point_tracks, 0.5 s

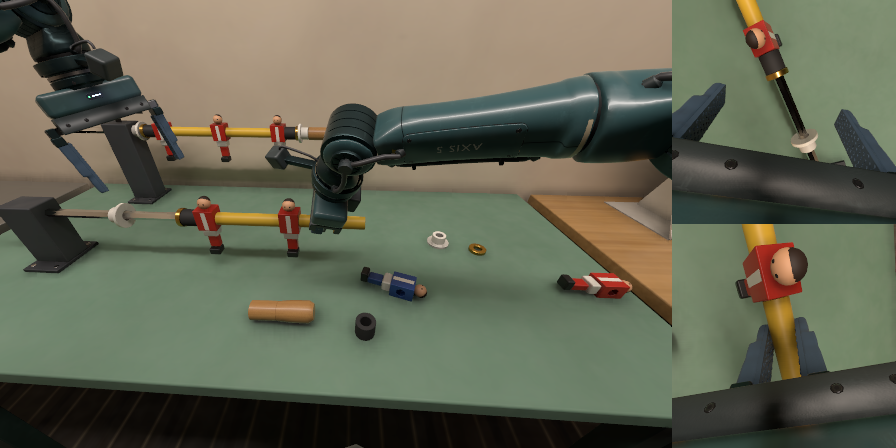R -32 -6 474, -24 42 87, 6 -89 45, 22. L -319 -93 421, 22 80 56, -63 56 -54, 110. Base. Head 4 33. Camera 372, 0 -84 -55
0: (332.4, 183.5, 0.369)
1: (316.3, 230.2, 0.464)
2: (318.3, 209.7, 0.483)
10: (83.6, 85.2, 0.354)
11: (94.8, 184.8, 0.386)
12: (178.1, 149.8, 0.457)
base: (0.000, 0.000, 0.000)
head: (0.065, 0.580)

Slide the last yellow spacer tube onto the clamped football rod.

0: (275.2, 182.3, 0.373)
1: (271.1, 226.8, 0.470)
2: (274.2, 210.3, 0.485)
10: (83.6, 85.2, 0.354)
11: (94.9, 184.7, 0.386)
12: (178.1, 149.8, 0.457)
head: (0.065, 0.578)
